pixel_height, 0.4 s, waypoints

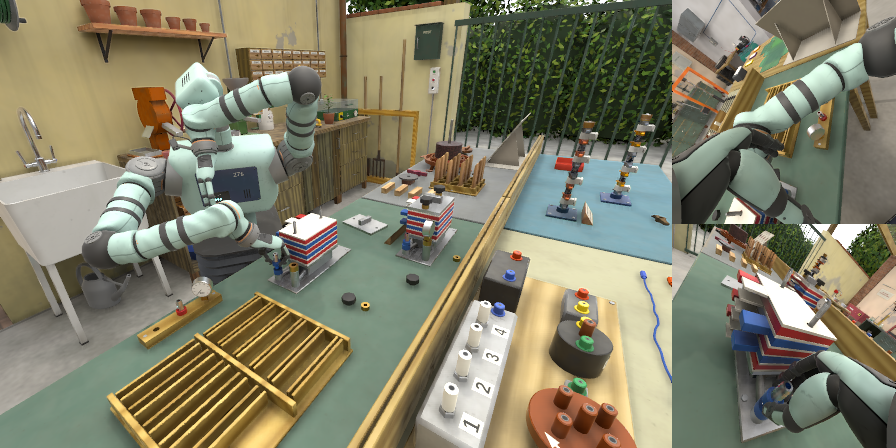R -183 472 742, -1 98 22, 99 -3 17, 15, tips 17 27 104, 21 56 106, 5 53 105. L -345 296 785, -3 99 14, -32 -15 93, 81, tips 13 10 103, 18 -89 104, 3 -90 105. Base. Camera 537, -1 44 90, 100 3 0

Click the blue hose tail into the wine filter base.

R274259070500500500485t499521492i498486496m499490495 L209198241 B500500500
